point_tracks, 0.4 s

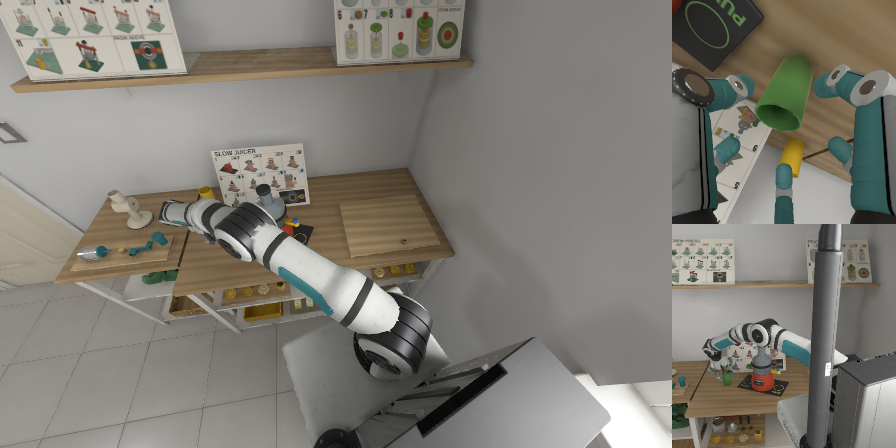R -508 1 972, 1 14 99, -95 -31 5, 89, tips 0 -53 147, 50 -16 146, 31 43 147, -31 43 146, -50 -16 146. Base. Camera 1647, 0 -62 -78
0: (197.7, 218.8, 0.854)
1: (226.6, 227.3, 0.970)
2: (202.7, 219.2, 0.975)
3: (0.000, -0.053, 0.147)
4: (0.050, -0.016, 0.146)
5: (0.031, 0.043, 0.147)
6: (-0.031, 0.043, 0.146)
7: (-0.050, -0.016, 0.146)
base: (0.000, 0.000, 0.000)

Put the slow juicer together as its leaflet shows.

0: (199.4, 219.1, 0.864)
1: (227.5, 227.7, 0.980)
2: (204.3, 219.8, 0.985)
3: (0.000, -0.051, 0.147)
4: (0.049, -0.015, 0.146)
5: (0.030, 0.042, 0.147)
6: (-0.030, 0.042, 0.146)
7: (-0.048, -0.016, 0.146)
